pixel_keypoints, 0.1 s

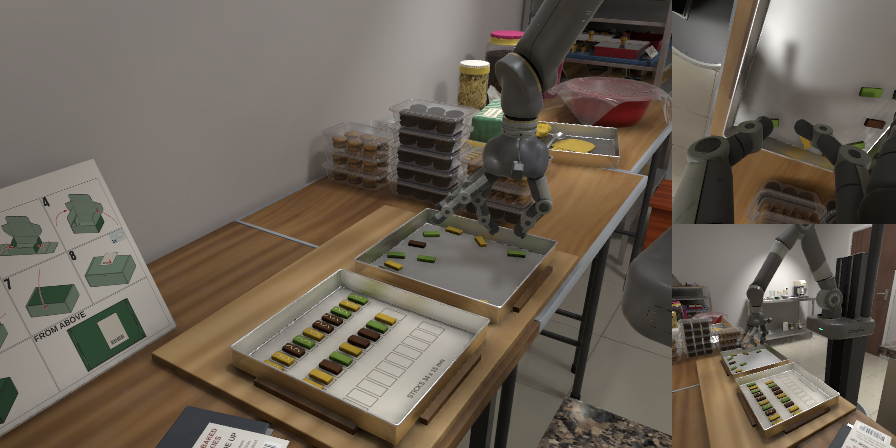R 316 1 1192, 0 91 42, -96 -11 24, 25, tips 0 -25 176, 30 125 157, 0 23 178, -30 124 158. Camera 608, -1 -90 -43

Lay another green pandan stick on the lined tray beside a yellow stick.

R684417522688506523667504521t500500500i500500500m500500500r500501499
